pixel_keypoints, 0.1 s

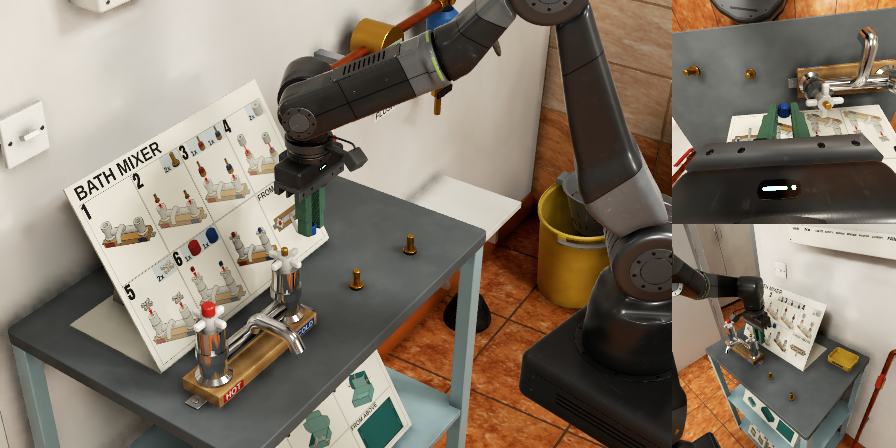R -38 -1 1593, 0 83 55, -58 45 -68, 18. Base. Camera 1046, 0 -83 -56

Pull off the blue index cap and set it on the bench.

R484422529489516524481525532 B500500500
